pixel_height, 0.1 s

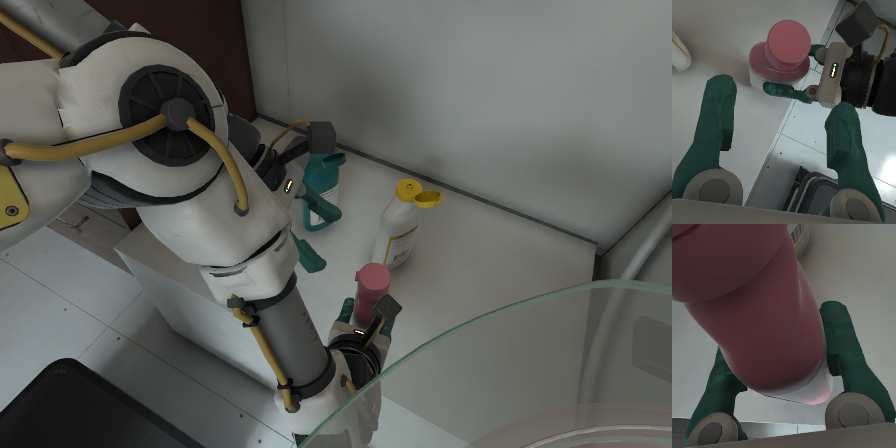R 66 513 241, 28 49 82, 95 -1 -31, 44. L -3 360 266, 66 73 -16, -24 0 -97, 58. Camera 639, 3 78 62, 100 -4 0

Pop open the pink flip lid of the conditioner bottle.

R351305126501509501491 L323235276
